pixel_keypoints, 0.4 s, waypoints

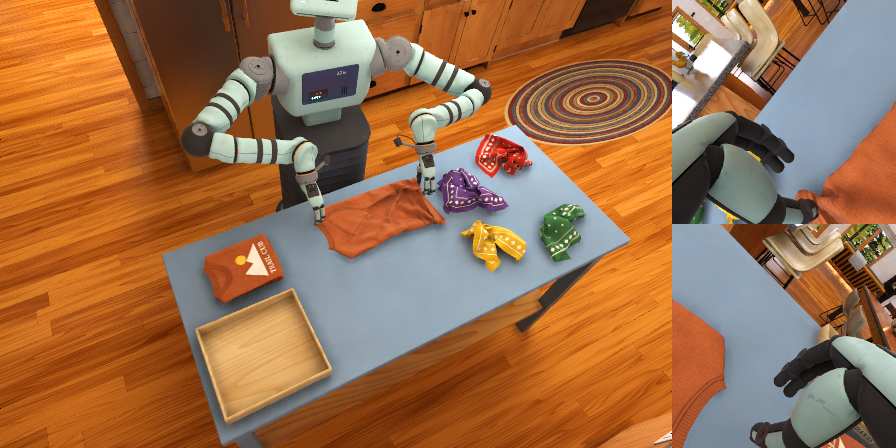R -59 -31 1387, -1 59 81, 32 77 -56, 37, tips 13 15 104, 18 64 105, 3 64 106. L 278 -120 1436, -2 59 81, -31 -77 56, 37, tips 13 -15 104, 18 -64 105, 4 -64 105. Base. Camera 2098, 3 -57 -82

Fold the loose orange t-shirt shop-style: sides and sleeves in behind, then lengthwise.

R479445500478473498483491502t500500500i500499499m500500500 L592402500581430502590452498t500499500i500500500m500500500 B438497549
